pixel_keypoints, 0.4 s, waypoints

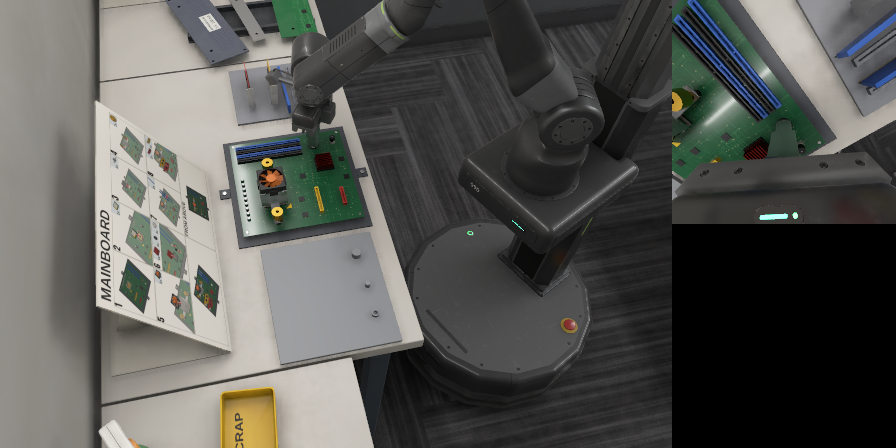R -49 -181 1367, -2 58 82, 35 -76 55, 0. Base. Camera 1882, 1 -58 -82

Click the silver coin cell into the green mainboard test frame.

R477324512 B500500500
